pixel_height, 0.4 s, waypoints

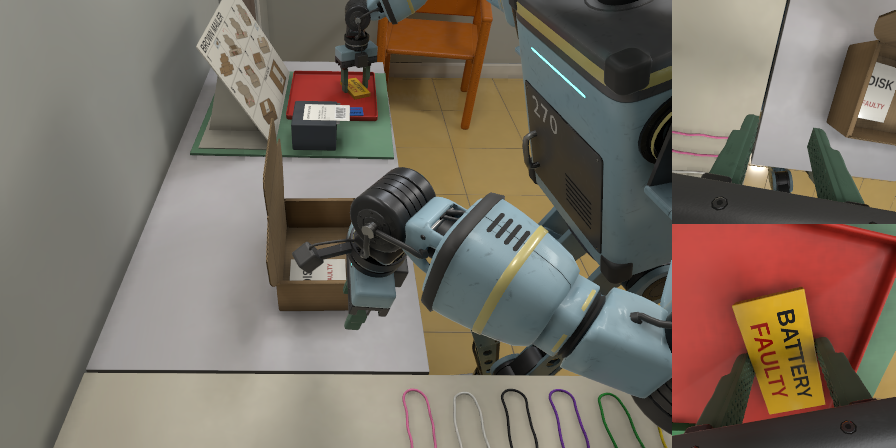R 62 707 1379, 0 100 1, 92 0 39, 54. L 27 552 441, -18 97 16, -2 -17 99, 44. Base. Camera 733, 1 67 74, 100 -1 0

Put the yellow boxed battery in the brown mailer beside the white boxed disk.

R354085026500500500495 L352303181 B500500500
